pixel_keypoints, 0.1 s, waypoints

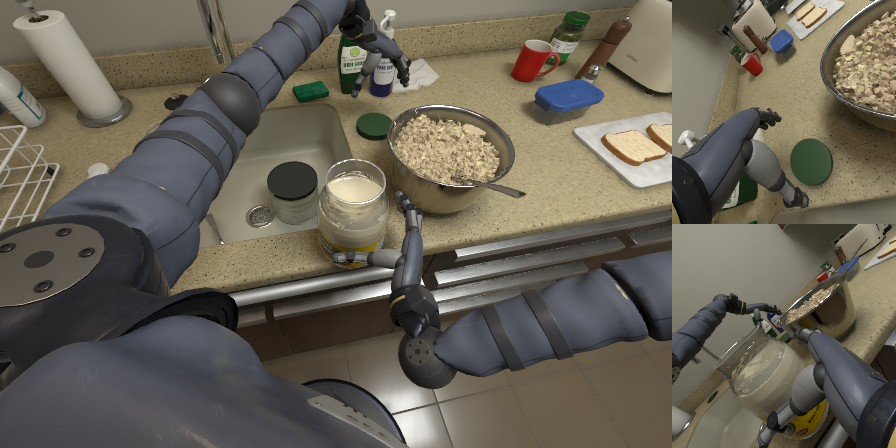R 51 0 504, -69 -48 54, 70 -64 32, 96, tips 15 -32 110, 21 126 111, 4 126 112, -13 126 108, -30 122 87. L 107 -326 710, 0 57 82, -93 31 -21, 96, tips 15 20 119, 21 -113 120, 4 -114 121, -12 -114 117, -29 -111 97. Camera 1426, 0 -57 -82

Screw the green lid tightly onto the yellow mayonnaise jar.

R589555499t500500500i500500499m500499500r500500500l500499501 L549223513521310512563295511t500500500i500500500m500501500r500500500l500499500
